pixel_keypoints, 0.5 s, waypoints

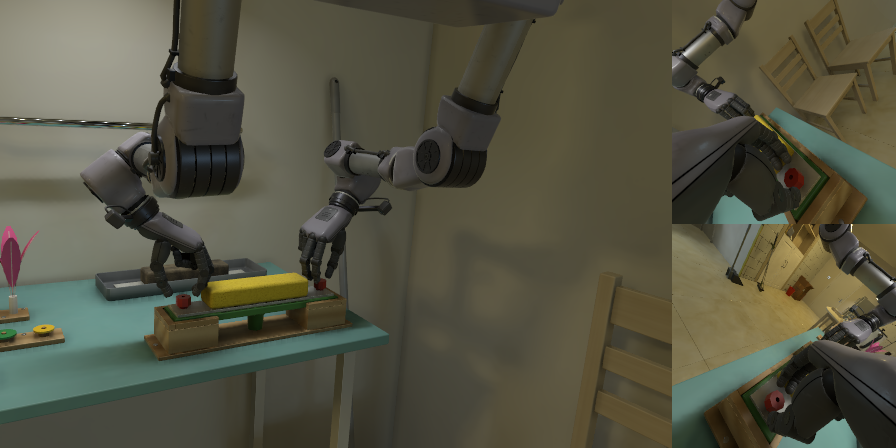R -29 101 1126, -16 97 19, -59 6 -81, 32, tips 15 23 124, 23 70 125, 5 70 125, -11 41 62, -27 38 56. L -269 113 973, -2 96 26, -96 5 -27, 31, tips 15 -24 124, 23 -70 125, 5 -70 125, -11 -41 62, -27 -38 57. Base. Camera 431, 7 -98 -20

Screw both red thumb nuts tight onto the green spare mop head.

R489489508478571505490581496t500499500i500500500m500500500r500499504l500499503 L349503500342608487354593517t500500501i500500501m500500500r500500503l500500502
